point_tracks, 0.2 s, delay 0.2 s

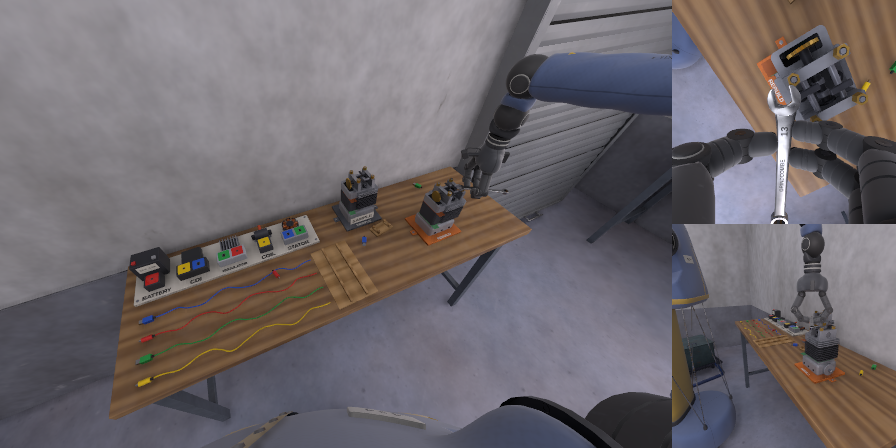R 464 -114 858, 1 65 76, 16 -75 64, 10, tips 0 -17 158, 15 16 159, -15 15 159. Base. Head -4 47. Camera 800, -1 -67 -74
0: (486.1, 160.0, 0.767)
1: (471.4, 192.5, 0.848)
2: (469.8, 186.8, 0.867)
3: (0.000, -0.017, 0.158)
4: (0.015, 0.016, 0.159)
5: (-0.015, 0.015, 0.159)
base: (0.000, 0.000, 0.000)
head: (-0.063, 0.829)

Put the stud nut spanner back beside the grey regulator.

0: (452.4, 169.7, 0.754)
1: (441.7, 200.9, 0.838)
2: (438.1, 197.1, 0.850)
3: (0.000, -0.011, 0.155)
4: (0.015, 0.011, 0.157)
5: (-0.015, 0.009, 0.156)
head: (-0.060, 0.828)
